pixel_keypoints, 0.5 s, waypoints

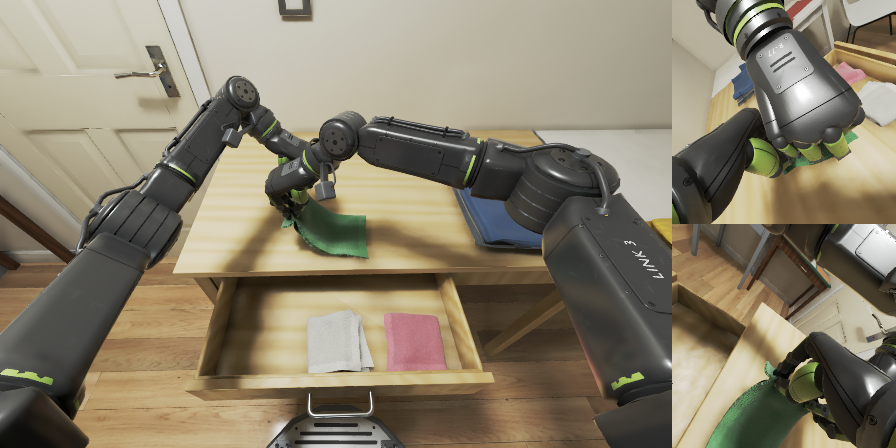R -100 -23 591, -4 60 80, -99 -10 2, 0, tips 14 34 124, 22 46 124, 7 47 125, -13 47 122, -28 49 109. L -78 -80 638, 3 71 70, -100 -5 8, 0, tips 16 -35 124, 21 -50 126, 2 -48 125, -13 -47 122, -28 -49 109. Base. Head 0 49. Camera 1346, 0 -66 -75

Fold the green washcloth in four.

R457376379467454400457453399t505535484i496482490m499490494r500501500l500500500 L469332393470417408479416408t504463482i498522489m502509495l500500500 B500500500 E500500
